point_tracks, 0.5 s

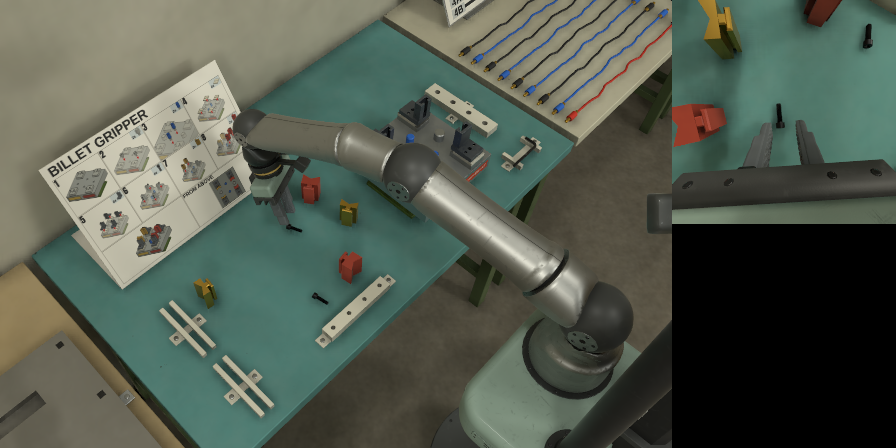R -107 -22 1467, 25 73 64, -31 69 -66, 27. Base. Camera 1251, 0 -57 -82
0: (268.0, 169.3, 1.390)
1: (289.2, 205.4, 1.483)
2: (281.4, 220.2, 1.452)
base: (0.000, 0.000, 0.000)

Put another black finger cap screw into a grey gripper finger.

0: (268.4, 173.8, 1.401)
1: (289.4, 208.8, 1.495)
2: (281.9, 223.8, 1.464)
